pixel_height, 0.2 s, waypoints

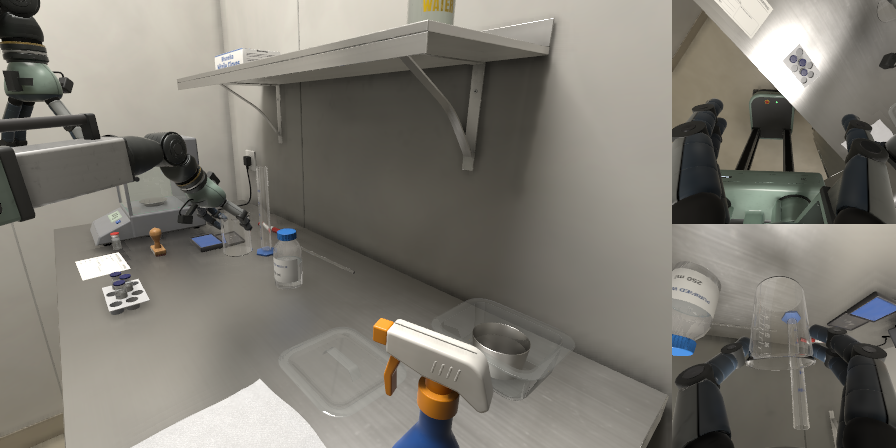R -249 258 812, 28 77 57, -90 0 44, 63, tips 0 -44 145, 12 35 147, -12 36 146. L -522 72 659, 0 100 1, 99 0 -13, 126, tips 0 75 145, 12 -74 147, -12 -74 147. Camera 397, 0 31 95, 100 0 0

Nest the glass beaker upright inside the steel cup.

R241229156500516500485t500513499i500489499m500490499 L049150325
